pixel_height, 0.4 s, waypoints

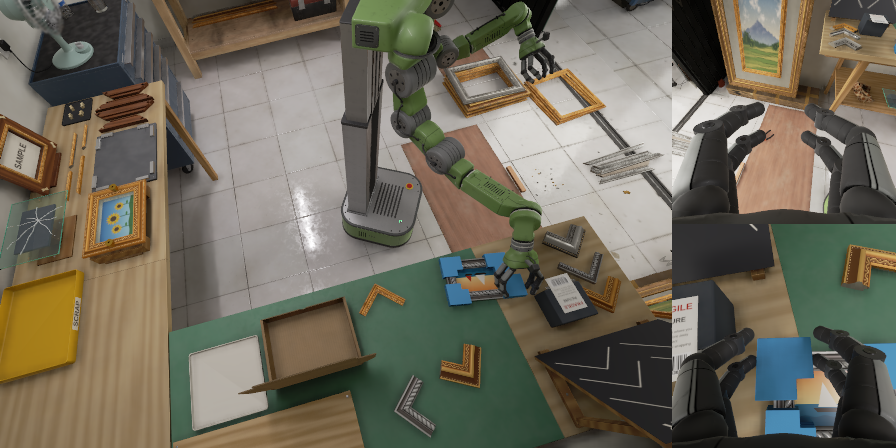R 497 1074 283, 5 76 -65, -100 0 -8, 65, tips 18 -40 146, 18 41 147, -18 41 147, -18 -41 147. L 761 983 1136, 40 53 -75, -88 0 -47, 44, tips 18 30 147, 18 -30 147, -18 -30 147, -18 29 147. Base. Camera 1162, -7 89 45, 100 8 0

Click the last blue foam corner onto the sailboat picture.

R513290069501501500499t500500500i500500499m500498500r500502500 L540074179500500500501t500500500i500500500m500500500r500500500 B500500500
